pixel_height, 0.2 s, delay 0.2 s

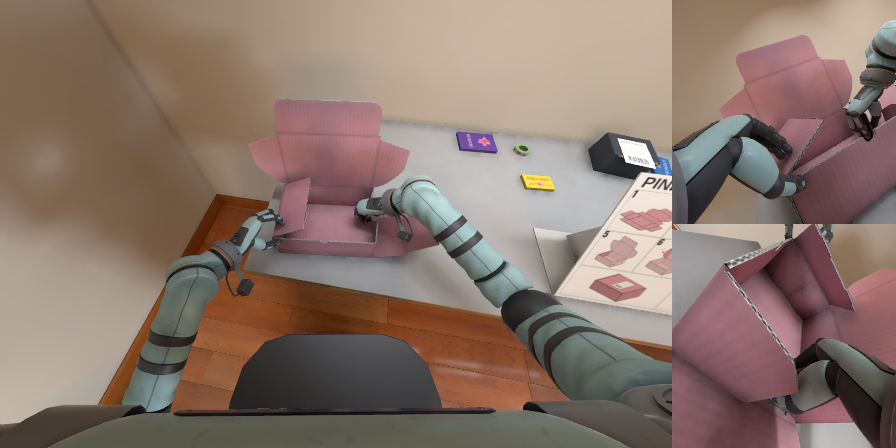R 81 567 365, 0 98 18, -95 -6 32, 0, tips 11 30 104, 17 39 104, 6 40 105. L -132 486 280, 54 75 39, -12 53 -84, 30, tips 12 -17 104, 17 -57 105, 3 -61 104. Base. Head 0 52. Camera 582, 0 85 53, 100 0 0

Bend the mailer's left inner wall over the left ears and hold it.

R363221005499500500501t504525489i498484491m498491495 L282231090493513516506t501502500i501495501m500497501 B500500500
